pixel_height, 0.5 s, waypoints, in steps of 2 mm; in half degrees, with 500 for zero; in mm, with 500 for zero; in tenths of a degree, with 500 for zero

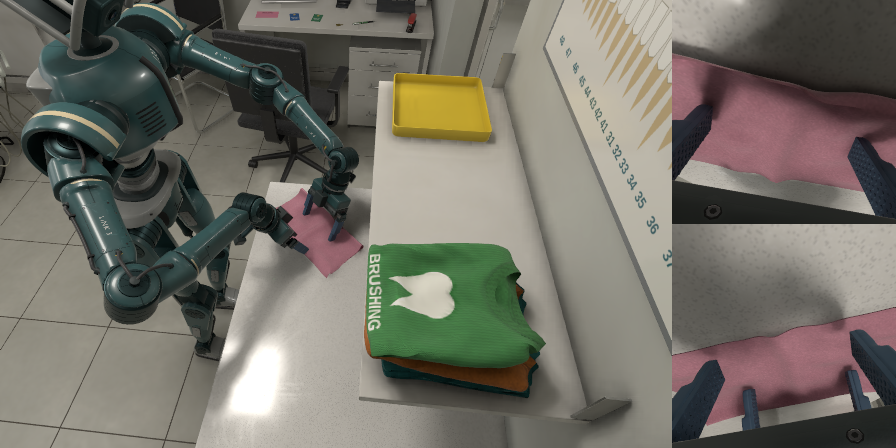R -119 865 642, 35 89 28, -63 0 78, 100. L -48 886 702, -32 91 -25, 63 0 -78, 108. Base. Camera 1813, 0 78 62, 100 0 0

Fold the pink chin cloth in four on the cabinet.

R296234471500500501500 L322217470500500501497 B500500500
